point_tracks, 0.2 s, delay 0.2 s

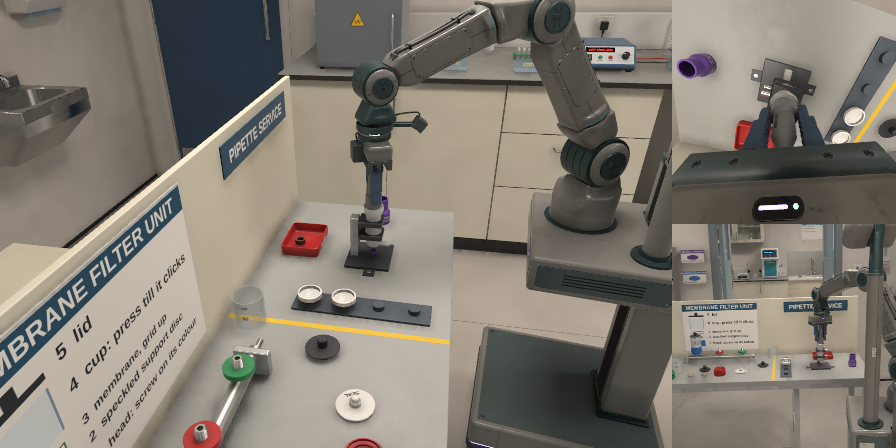R 77 -61 1037, 3 87 49, 14 48 -86, 32. Camera 612, -3 -87 -49
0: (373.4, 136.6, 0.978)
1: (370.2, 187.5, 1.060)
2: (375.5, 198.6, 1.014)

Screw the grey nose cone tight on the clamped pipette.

0: (373.4, 137.0, 0.979)
1: (376.1, 191.6, 1.044)
2: (369.5, 194.8, 1.032)
